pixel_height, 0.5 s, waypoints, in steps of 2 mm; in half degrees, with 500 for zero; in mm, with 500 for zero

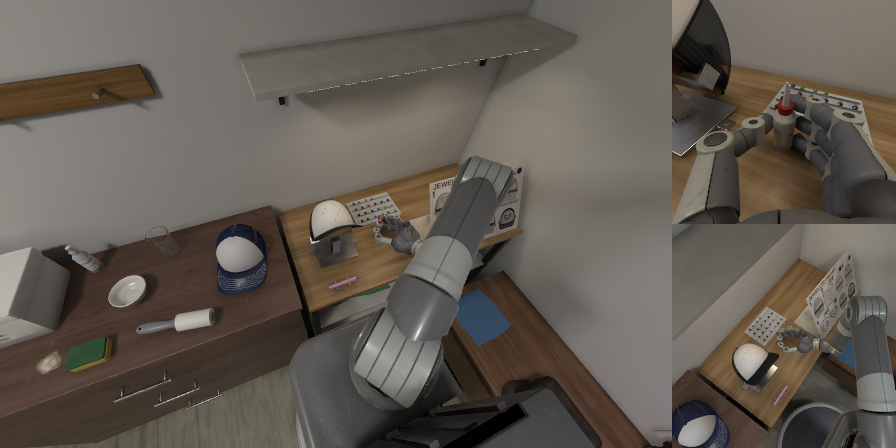R 182 876 651, -63 28 73, 76 0 65, 26, tips 0 -25 175, 30 13 178, 0 25 177, -30 23 178. Camera 1708, 0 80 60, 100 0 0

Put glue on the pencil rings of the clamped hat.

R379214443535476470485t500506498i500496499m500499500r500496499
